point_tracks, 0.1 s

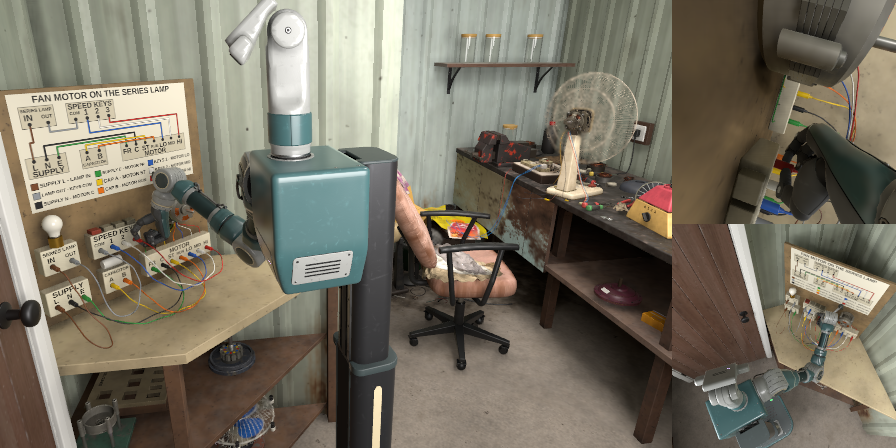R -590 54 1403, -77 62 -16, 36 63 69, 0, tips 15 37 105, 18 57 108, 7 45 63, -10 43 56, -22 42 51. Base. Camera 1520, 0 -94 -35
0: (167.9, 216.1, 1.423)
1: (132.0, 239.3, 1.397)
2: (136.5, 243.4, 1.410)
3: (0.015, 0.037, 0.105)
4: (0.018, 0.057, 0.108)
5: (0.007, 0.045, 0.063)
6: (-0.010, 0.043, 0.056)
7: (-0.022, 0.042, 0.051)
base: (0.000, 0.000, 0.000)

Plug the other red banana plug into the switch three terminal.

0: (167.2, 215.2, 1.422)
1: (131.1, 238.1, 1.396)
2: (135.5, 242.2, 1.410)
3: (0.021, 0.057, 0.092)
4: (0.023, 0.035, 0.092)
